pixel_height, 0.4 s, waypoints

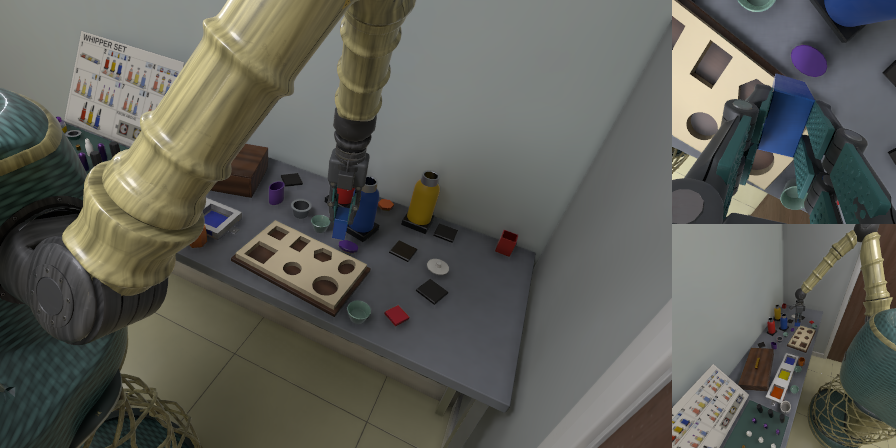R 80 609 794, 1 100 2, 99 -1 -15, 29. Base. Camera 765, 7 63 77, 99 -10 0

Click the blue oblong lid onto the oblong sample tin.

R306209131500542501489 B500500500
